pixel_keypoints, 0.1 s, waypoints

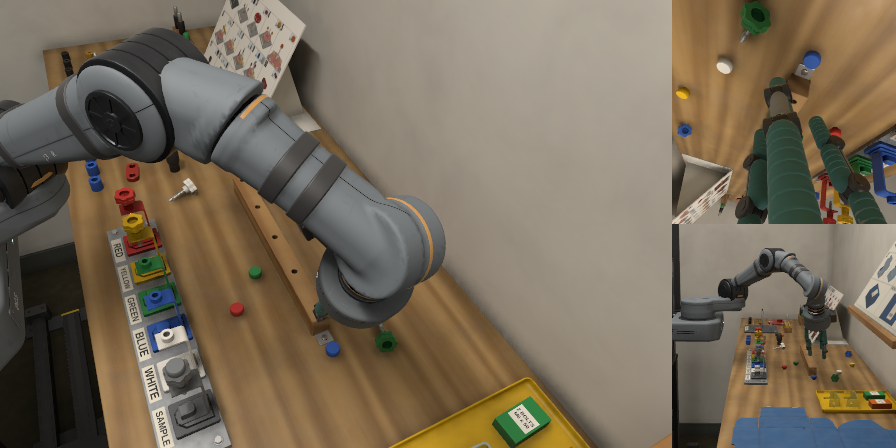R 12 114 690, -11 32 94, -7 94 -33, 51. Base. Camera 672, 4 -73 -69

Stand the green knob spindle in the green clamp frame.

R541618502525599502528675505 B500500500
